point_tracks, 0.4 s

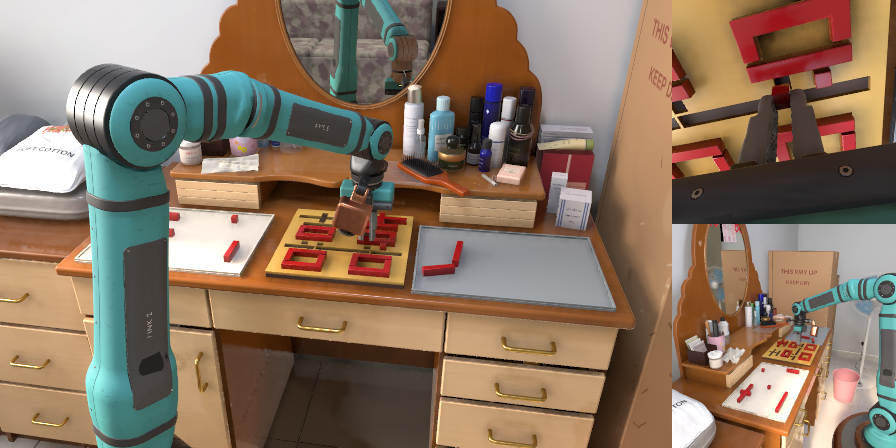R 69 22 1300, 2 88 47, 98 7 -17, 13. Camera 696, -2 -88 -48
0: (366.4, 183.6, 1.244)
1: (358.7, 232.5, 1.303)
2: (373.4, 233.6, 1.298)

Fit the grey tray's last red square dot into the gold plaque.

0: (366.2, 190.2, 1.252)
1: (361.4, 238.6, 1.311)
2: (370.3, 239.3, 1.307)
